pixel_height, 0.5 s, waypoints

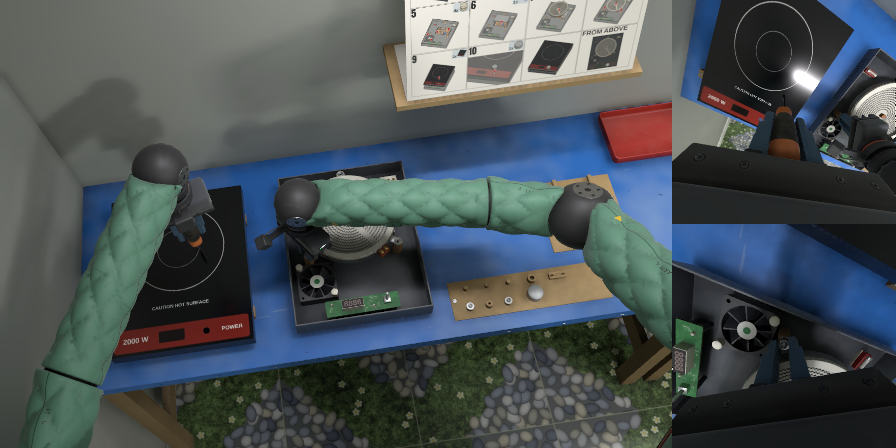R -122 1348 638, 0 100 0, -69 0 73, 14. L -323 1169 601, 0 100 0, 92 0 40, 29. Base. Camera 1415, -4 89 46, 100 5 0

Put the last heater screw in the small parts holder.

R306250067500500500492 L189229246500500500471 B500500500
